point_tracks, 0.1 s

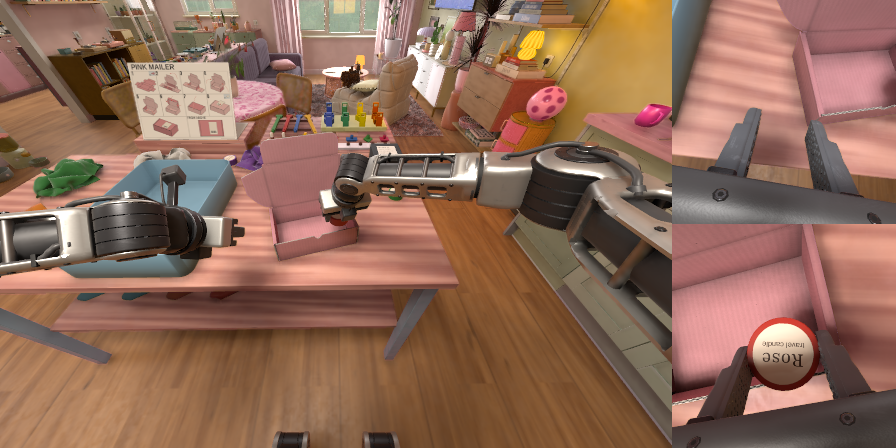R 8 -24 608, -12 32 94, 96 -19 19, 54. L -224 15 463, 3 4 100, 100 4 -3, 40. Base. Head 0 45. Camera 1317, 0 -71 -71
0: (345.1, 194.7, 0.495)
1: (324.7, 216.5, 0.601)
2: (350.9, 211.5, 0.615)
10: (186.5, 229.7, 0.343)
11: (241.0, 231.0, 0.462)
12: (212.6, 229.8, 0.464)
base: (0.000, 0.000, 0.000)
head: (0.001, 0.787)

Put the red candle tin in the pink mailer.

0: (335.9, 208.1, 0.532)
1: (319.8, 226.2, 0.639)
2: (341.2, 221.8, 0.651)
10: (186.6, 229.9, 0.344)
11: (241.1, 231.2, 0.462)
12: (212.7, 229.9, 0.465)
head: (0.002, 0.787)
